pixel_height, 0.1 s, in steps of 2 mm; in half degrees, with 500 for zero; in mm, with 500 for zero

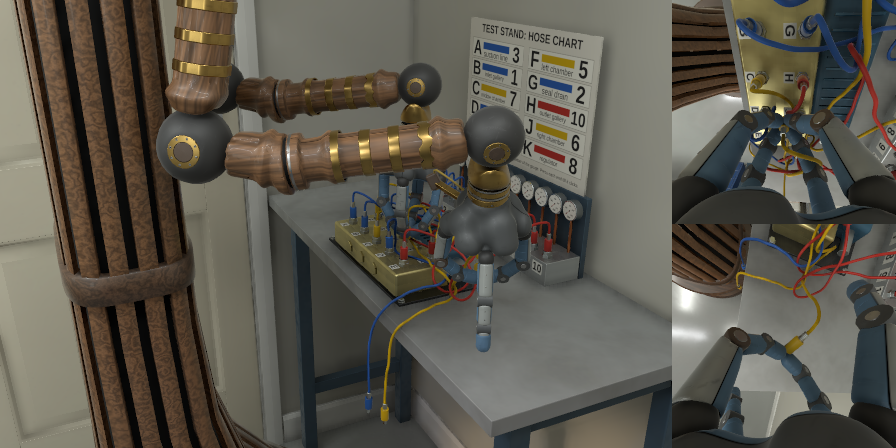R 218 516 1007, 5 94 34, 99 0 -13, 0, tips 0 -9 162, 116 0 177, 0 9 161, -128 0 172. L 128 538 1293, -8 100 -4, 38 7 92, 8, tips 0 13 178, 13 -1 177, -2 -14 179, -14 0 179. Camera 1485, -1 38 93, 100 3 0

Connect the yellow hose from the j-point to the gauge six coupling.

R479280484t500507495i500500500m500486488r499500500 L412225473500500500492t500470478i461501468m501542466r543500465
